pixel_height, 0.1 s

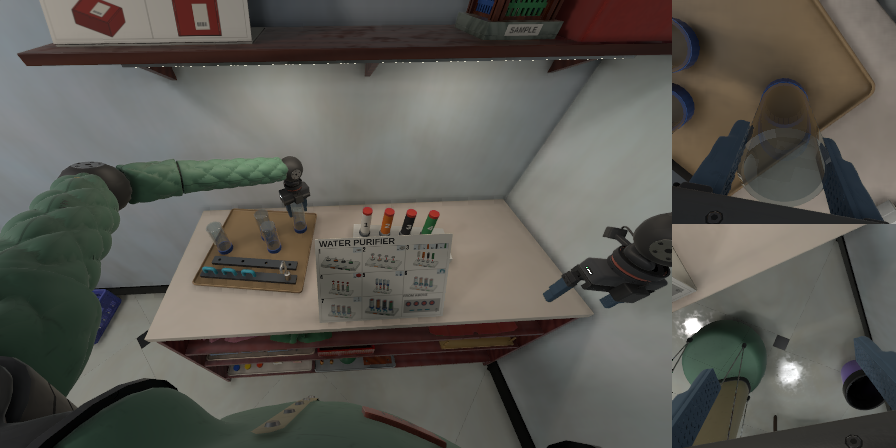R 538 503 235, 0 100 0, 99 0 -12, 110. L -162 697 714, 0 100 0, 85 0 53, 56. Base. Head 7 47. Camera 818, 0 74 68, 100 0 0

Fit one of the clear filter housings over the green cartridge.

R578298316500500500500 L296203160500499500486 B500500500
